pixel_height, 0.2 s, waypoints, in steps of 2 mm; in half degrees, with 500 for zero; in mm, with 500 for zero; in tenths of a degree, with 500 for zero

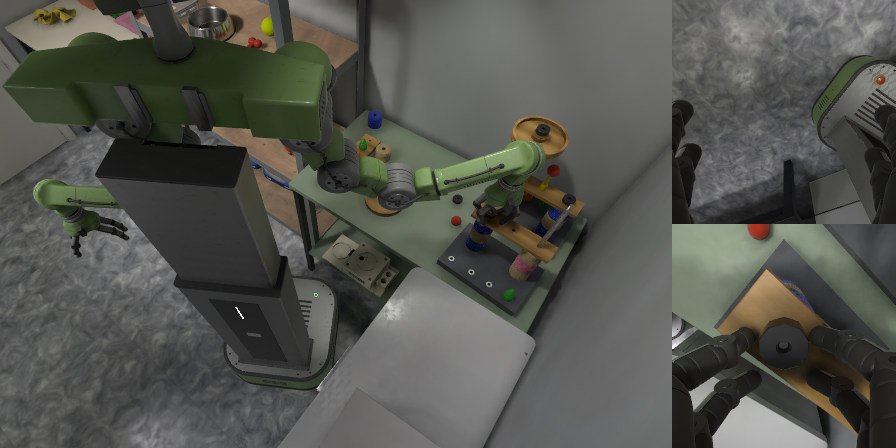R 419 985 650, 0 100 0, 100 0 3, 38, tips 19 -28 147, 18 26 146, -18 25 146, -18 -26 146. L -791 1100 657, 0 100 0, 91 0 40, 126, tips 18 74 147, 18 -74 147, -18 -74 147, -18 74 147. Base. Camera 1942, -3 84 54, 100 3 0

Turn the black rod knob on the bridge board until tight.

R491216478500500500507t500499500i500506501m500505501r500498500 L100240421500500500500 B500500500
